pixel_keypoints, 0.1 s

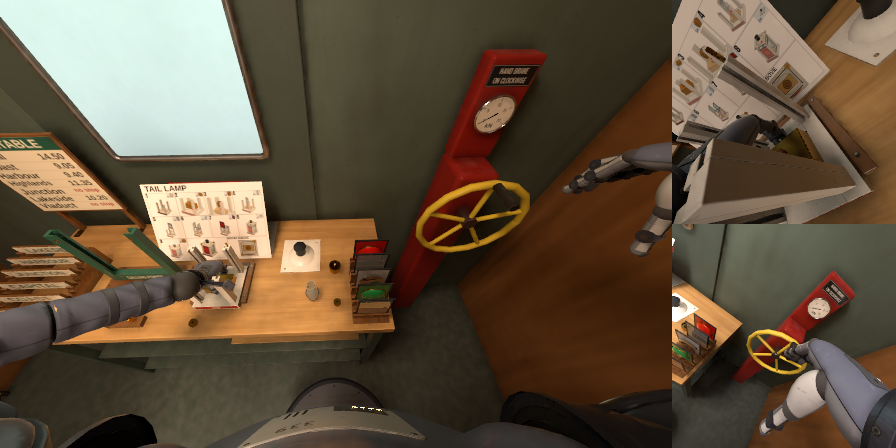R 387 -15 323, 0 65 76, -5 -76 65, 96, tips 15 -12 123, 21 106 124, 4 106 125, -13 107 122, -28 104 102. L -404 202 778, -16 64 75, 3 76 -65, 50, tips 15 -14 125, 23 -79 126, 6 -79 125, -10 -43 56, -22 -42 51. Base. Camera 769, 0 -65 -76

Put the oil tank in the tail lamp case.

R863365500t500500500i500500500 L375559500382596506386575495t500497499i500501499m500501499r500500500l501501501 B500500500
